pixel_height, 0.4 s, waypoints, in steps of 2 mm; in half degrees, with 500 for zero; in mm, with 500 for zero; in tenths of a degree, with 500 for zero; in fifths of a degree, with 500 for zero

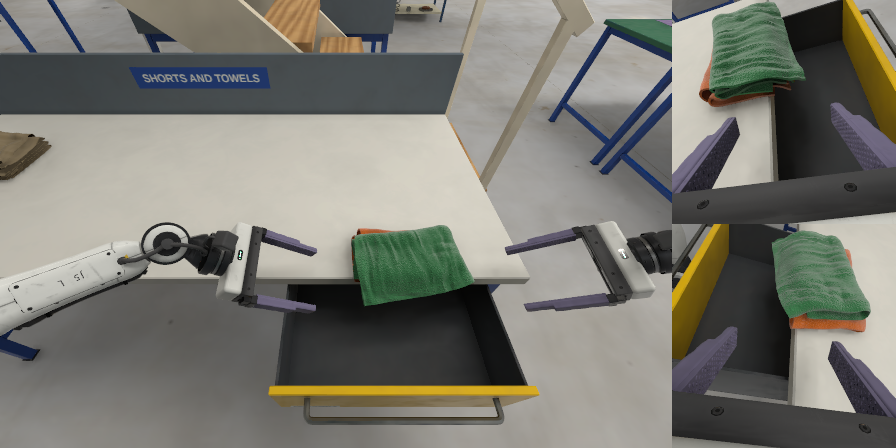R 377 490 280, -80 60 11, 2 -15 99, 110. L -56 491 277, 79 60 10, 2 15 -99, 110. Base. Head 0 49. Camera 1355, 0 76 65, 100 0 0

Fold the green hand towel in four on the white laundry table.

R514279436520503484493 L318284435520497516493 B500500500
